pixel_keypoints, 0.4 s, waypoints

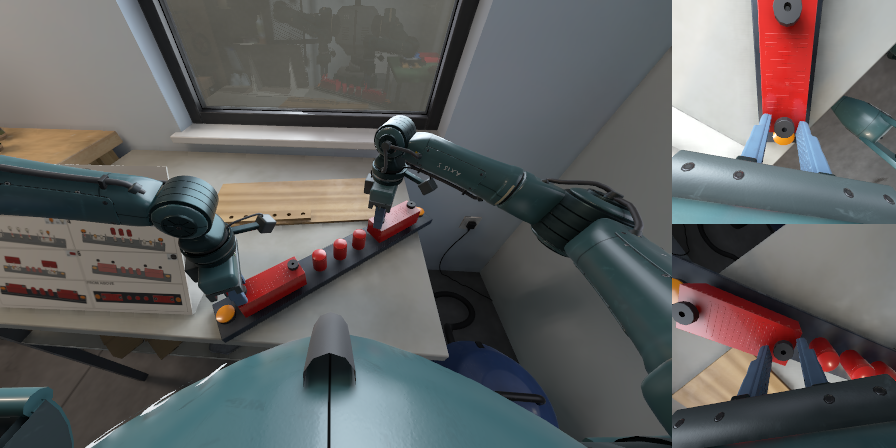R 109 -14 559, 1 70 72, -36 67 -65, 32. L -184 125 426, 0 70 72, 37 67 -65, 32. Base. Head -1 46. Camera 473, 0 -70 -72

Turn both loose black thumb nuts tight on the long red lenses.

R550430500543480502542502498 L379539500407612504399581496 B500500500
